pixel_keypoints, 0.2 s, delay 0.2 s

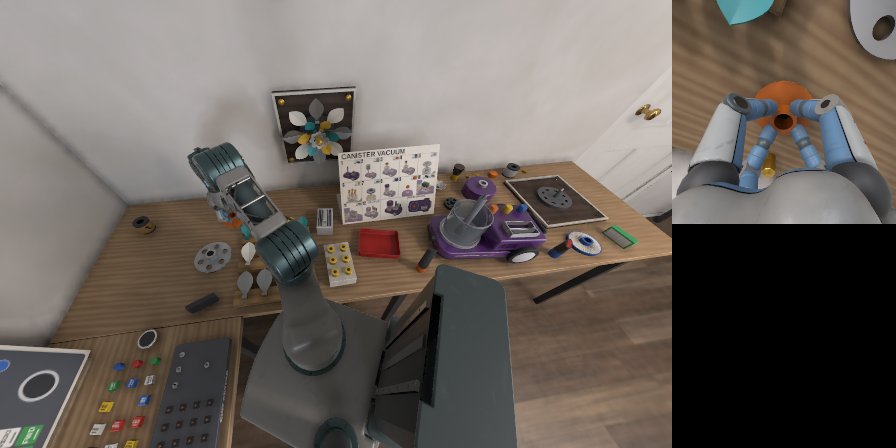R -456 -40 980, 0 62 79, -98 -15 12, 31, tips 0 -25 158, 24 0 159, 0 26 158, -26 0 158. Base. Head -69 52. Camera 781, 0 -62 -79

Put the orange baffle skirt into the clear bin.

R385456499399485500392484498t500511496i484500492m500486493r512500494 B500500500
